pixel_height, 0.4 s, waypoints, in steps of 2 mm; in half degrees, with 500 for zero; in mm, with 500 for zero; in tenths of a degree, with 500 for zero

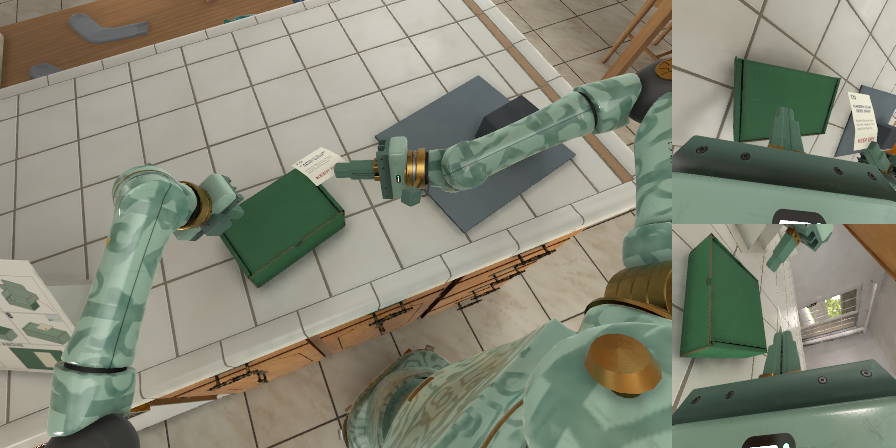R -17 542 363, -97 19 14, -16 -96 22, 0. L -215 561 290, 19 90 38, 78 -37 50, 0. Base. Camera 1648, -5 91 42, 100 5 0

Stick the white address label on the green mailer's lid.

R310199541502500502501 L261180539499500498500 B500500500
